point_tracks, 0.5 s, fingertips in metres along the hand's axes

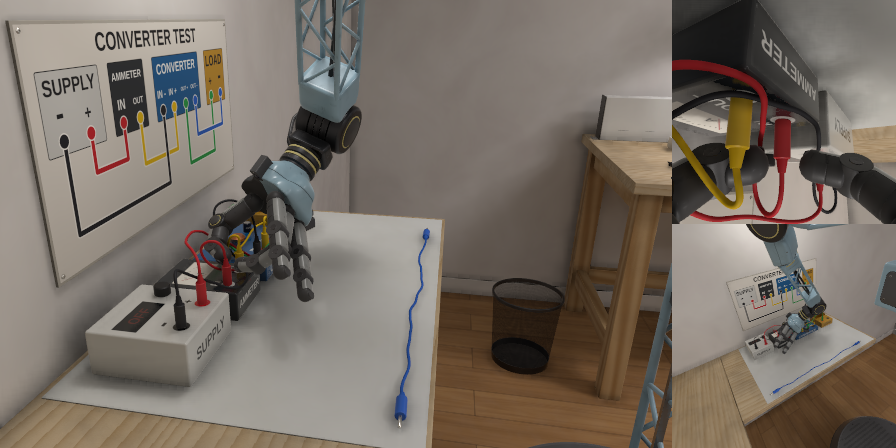R -152 58 799, -51 79 -33, 75 21 -63, 21, tips 0 -23 158, 30 125 157, 0 21 160, -30 123 158. Camera 408, 0 -94 -35
0: (274.2, 198.0, 0.839)
1: (219.7, 259.7, 0.812)
2: (237.5, 267.1, 0.786)
3 thumb: (0.000, -0.023, 0.158)
4 index: (0.030, 0.125, 0.157)
5 middle: (0.000, 0.021, 0.160)
6 ring: (-0.030, 0.123, 0.158)

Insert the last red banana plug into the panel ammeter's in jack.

0: (287.1, 159.4, 0.812)
1: (256.3, 237.4, 0.805)
2: (271.1, 238.2, 0.773)
5 middle: (0.000, 0.022, 0.161)
6 ring: (-0.030, 0.125, 0.157)
